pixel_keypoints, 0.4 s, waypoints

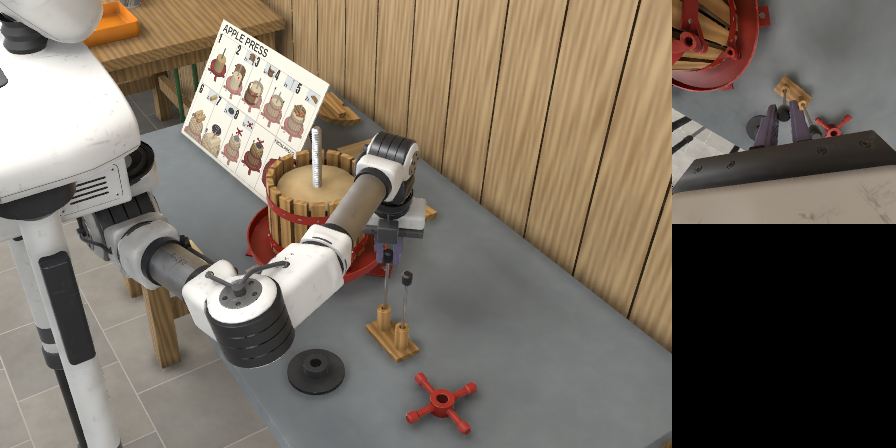R 88 52 1342, 2 68 73, 99 9 -11, 17. Base. Camera 1048, 0 -79 -61

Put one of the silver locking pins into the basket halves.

R552397464543477466556479467 B500500500
